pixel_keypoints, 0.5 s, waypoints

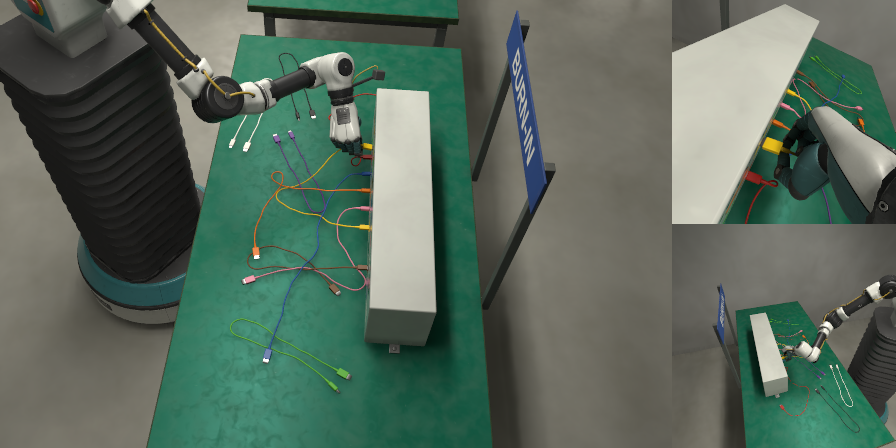R 62 -189 1649, 27 57 78, -6 81 -58, 0, tips 18 39 106, 20 49 107, 7 44 64, -10 41 57, -22 41 52. Base. Camera 1344, 3 -57 -82

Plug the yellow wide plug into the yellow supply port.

R511344501523385502523398499t500491502i498515501m499500509r500499507l501499504 B500500500
